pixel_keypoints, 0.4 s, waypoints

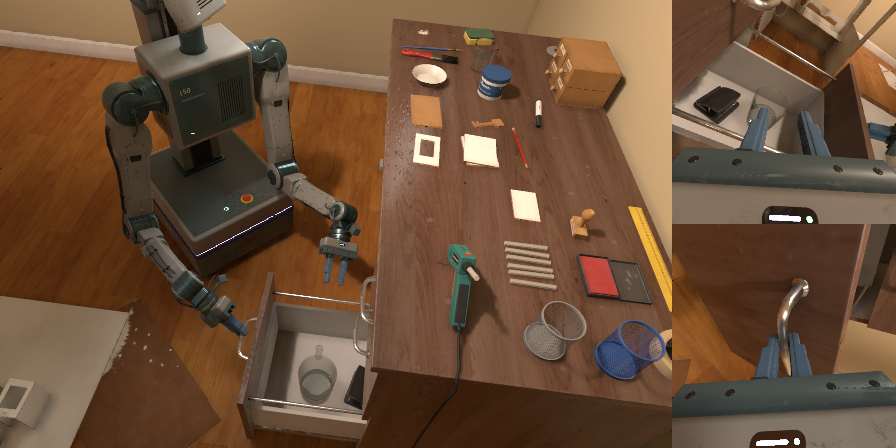R -276 318 1357, 68 68 27, 65 -40 -64, 11. L -6 169 1386, -14 96 -24, -90 -23 -37, 34. Camera 1583, 7 -63 -77

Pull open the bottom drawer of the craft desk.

R368619501394660507404653497 L504561493492613468509618467
